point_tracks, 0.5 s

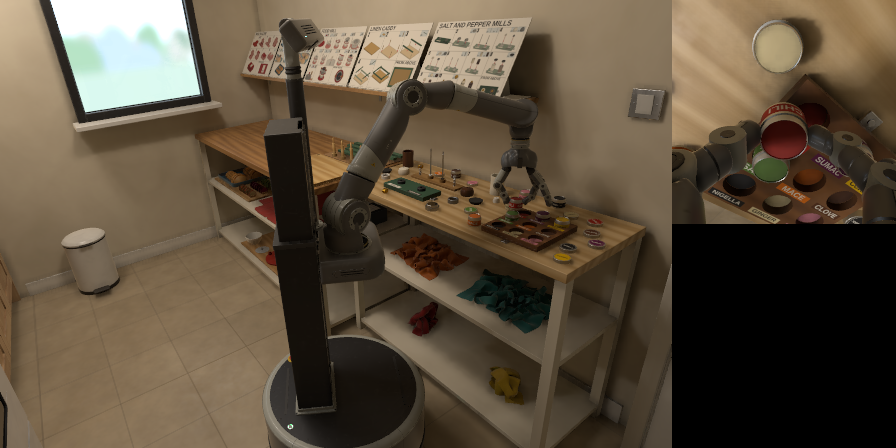R 616 -88 1516, 7 94 34, 95 4 -32, 37, tips 0 -31 175, 30 100 174, 0 29 177, -30 100 174. Base. Camera 675, -8 -90 -42
0: (517.7, 162.8, 1.475)
1: (506.5, 197.2, 1.525)
2: (524.3, 197.6, 1.507)
3: (0.000, -0.031, 0.175)
4: (0.030, 0.100, 0.174)
5: (0.000, 0.029, 0.177)
6: (-0.030, 0.100, 0.174)
base: (0.000, 0.000, 0.000)

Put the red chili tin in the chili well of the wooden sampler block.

0: (527.0, 163.5, 1.465)
1: (518.0, 198.5, 1.508)
2: (531.4, 198.8, 1.494)
3: (0.000, -0.009, 0.168)
4: (0.030, 0.095, 0.176)
5: (0.000, -0.004, 0.164)
6: (-0.030, 0.095, 0.176)
